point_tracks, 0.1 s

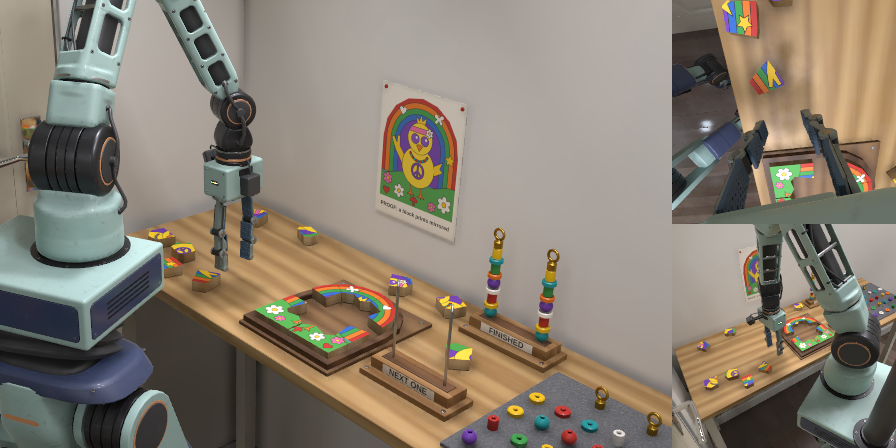R -188 54 1787, -3 92 39, 61 -29 74, 55. Base. Camera 848, 4 -92 -39
0: (232.7, 191.8, 1.740)
1: (219.1, 258.8, 1.759)
2: (247.0, 246.3, 1.814)
base: (0.000, 0.000, 0.000)

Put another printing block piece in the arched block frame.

0: (214.2, 189.3, 1.756)
1: (203.6, 256.6, 1.772)
2: (225.2, 242.2, 1.834)
